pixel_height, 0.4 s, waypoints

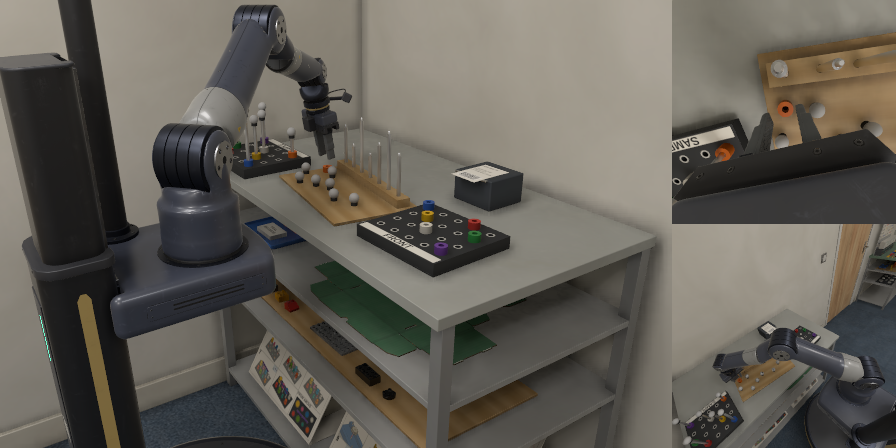R -37 494 1659, 15 99 8, 54 -1 -84, 35. Base. Camera 556, -1 39 92, 100 2 0

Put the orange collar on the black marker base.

R325165026500500500500 B500500500
